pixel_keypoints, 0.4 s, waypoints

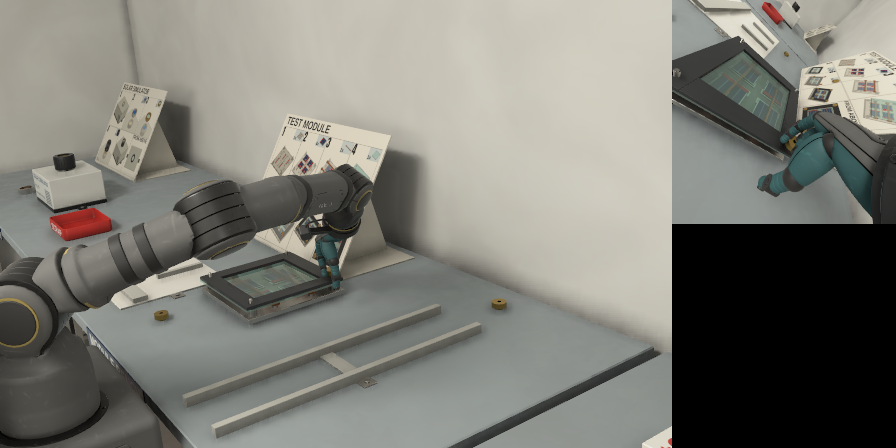R -10 95 1398, 7 95 31, -30 -27 91, 35, tips 12 5 104, 14 70 105, 5 36 62. Base. Camera 565, -8 -95 -30

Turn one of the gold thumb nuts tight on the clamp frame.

R494476514504578512494562515t500500500i498505500m500500500 B500500500
